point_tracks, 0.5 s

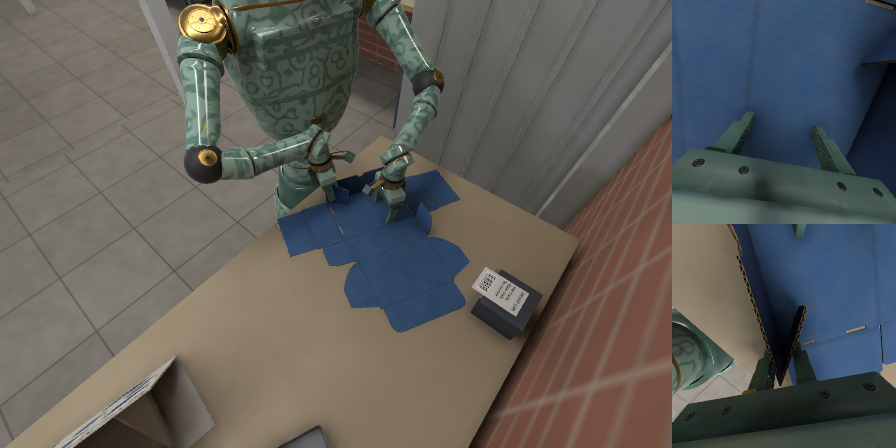R -19 -96 1048, 18 60 78, 32 71 -62, 23. L 151 -46 1040, -5 60 79, -34 -76 55, 79. Base. Camera 836, -2 -58 -81
0: (321.2, 165.1, 0.955)
1: (327.0, 188.6, 1.062)
2: (331.1, 197.4, 1.035)
10: (389.8, 181.8, 0.945)
11: (376.3, 197.3, 1.068)
12: (389.5, 220.2, 1.013)
base: (0.000, 0.000, 0.000)

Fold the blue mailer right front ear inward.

0: (325.4, 165.6, 0.952)
1: (331.9, 191.3, 1.052)
2: (333.9, 195.5, 1.039)
10: (389.7, 183.3, 0.951)
11: (376.0, 198.4, 1.074)
12: (389.3, 221.4, 1.019)
